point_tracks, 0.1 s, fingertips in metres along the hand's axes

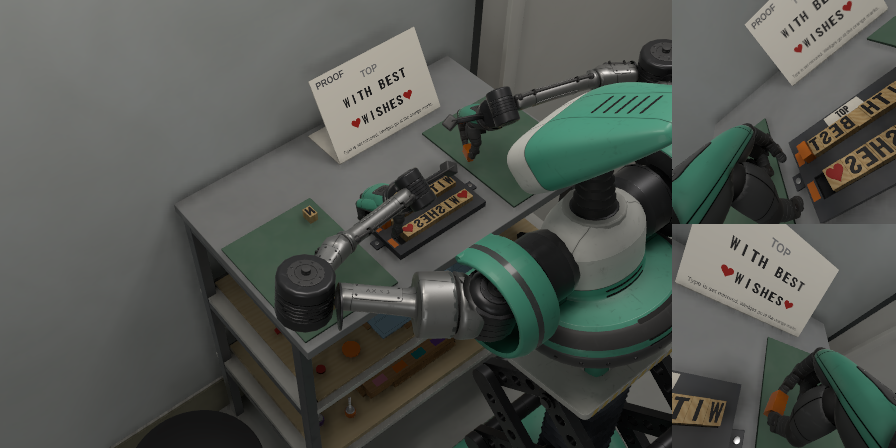R 286 -166 1991, 5 67 74, -29 -70 65, 13, tips 15 26 124, 15 63 126, 7 45 63, -10 43 56, -22 42 51. L 99 0 1864, 4 66 75, 61 57 -54, 30, tips 15 -16 124, 15 -78 125, 6 -44 74, -10 -40 63, -22 -39 58. Base. Camera 2315, -5 -66 -75
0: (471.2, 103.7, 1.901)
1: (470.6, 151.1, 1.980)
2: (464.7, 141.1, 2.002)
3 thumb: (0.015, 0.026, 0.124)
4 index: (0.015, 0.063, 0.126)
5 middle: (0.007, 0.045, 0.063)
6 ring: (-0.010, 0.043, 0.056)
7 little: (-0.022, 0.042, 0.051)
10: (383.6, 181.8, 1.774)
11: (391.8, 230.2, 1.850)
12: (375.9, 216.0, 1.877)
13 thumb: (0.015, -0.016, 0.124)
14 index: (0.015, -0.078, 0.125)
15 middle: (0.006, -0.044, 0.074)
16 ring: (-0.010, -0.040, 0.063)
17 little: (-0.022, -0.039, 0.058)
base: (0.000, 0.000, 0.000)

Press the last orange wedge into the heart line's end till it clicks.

0: (453.8, 123.8, 1.864)
1: (453.3, 169.1, 1.947)
2: (448.8, 163.2, 1.960)
3 thumb: (0.016, 0.040, 0.120)
4 index: (0.017, 0.048, 0.121)
6 ring: (-0.010, 0.044, 0.055)
7 little: (-0.021, 0.041, 0.052)
10: (353.9, 180.3, 1.746)
11: (363.5, 229.5, 1.822)
12: (347.9, 215.2, 1.849)
13 thumb: (0.015, -0.015, 0.124)
14 index: (0.015, -0.077, 0.125)
16 ring: (-0.010, -0.040, 0.065)
17 little: (-0.021, -0.039, 0.059)
